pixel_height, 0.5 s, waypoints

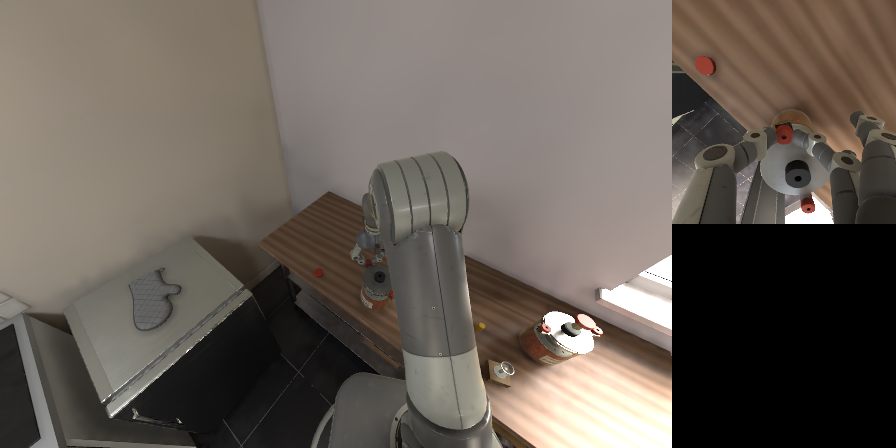R 127 706 527, 0 100 0, 99 0 15, 18, tips 0 -22 175, 30 95 176, 0 19 177, -30 95 176. Base. Camera 883, 0 69 72, 100 0 0

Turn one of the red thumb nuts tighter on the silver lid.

R368260178500496500486t500508497i500500500m500486495r500500500 B500500500
